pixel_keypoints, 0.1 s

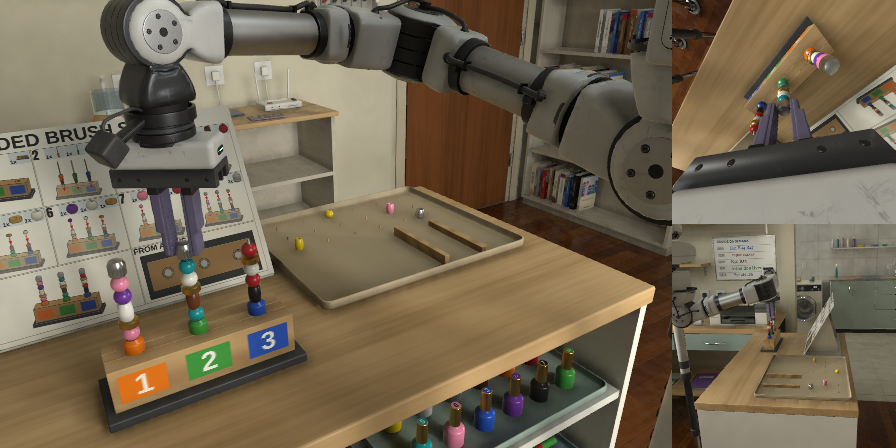R -171 21 588, 4 91 41, -100 0 9, 18. Base. Camera 426, -3 -92 -39

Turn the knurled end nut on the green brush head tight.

R328370499357531488337522510 B500500500
